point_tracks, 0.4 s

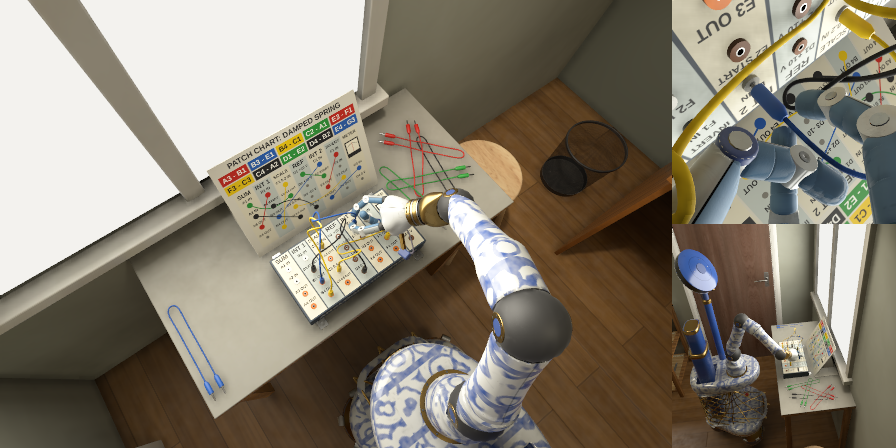R 52 -7 976, -76 11 63, -62 -39 -68, 26, tips 0 28 102, 15 8 147, -15 9 146. Base. Camera 995, 1 -37 -93
0: (399.3, 213.7, 0.900)
1: (361.9, 223.6, 0.991)
2: (350.8, 216.3, 0.960)
3: (0.000, 0.028, 0.102)
4: (0.015, 0.008, 0.147)
5: (-0.015, 0.009, 0.146)
base: (0.000, 0.000, 0.000)

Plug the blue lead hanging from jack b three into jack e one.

0: (399.2, 213.9, 0.900)
1: (359.9, 222.5, 0.986)
2: (352.8, 217.7, 0.966)
4: (-0.005, -0.002, 0.135)
5: (0.005, -0.003, 0.135)
